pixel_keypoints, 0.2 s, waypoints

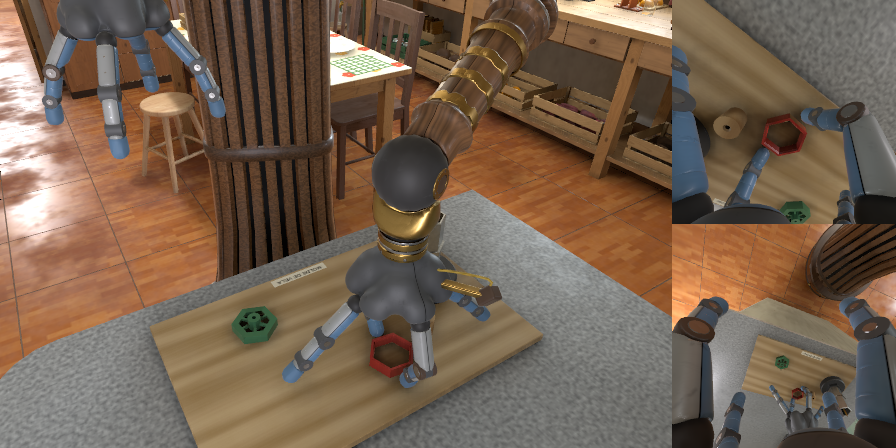R -277 -159 713, 0 81 58, 99 -7 9, 195, tips 0 -110 179, 109 0 179, 0 109 179, -109 0 179. L 78 176 714, -1 82 58, 37 54 -76, 74, tips 0 47 179, 146 0 157, 0 -46 179, -146 0 157. Camera 1522, 0 -82 -58

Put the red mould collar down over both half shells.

R280194500 L561591500569721505541655496t500495500i501500500m500505500r500500500
